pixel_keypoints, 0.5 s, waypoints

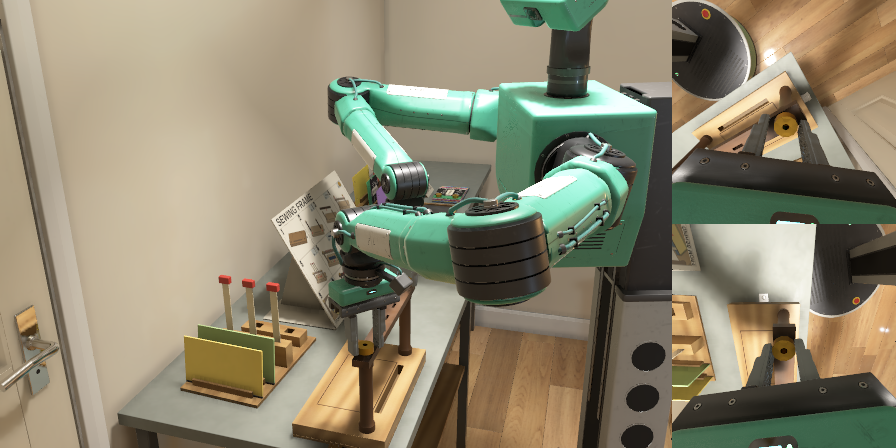R 140 112 1402, 4 94 34, 98 2 -17, 28. L 51 202 1168, 4 94 35, -88 20 -42, 38. Base. Camera 802, -3 -94 -35

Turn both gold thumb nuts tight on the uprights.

R567499500563581498572581502 L527580500528689487529663513 B500500500
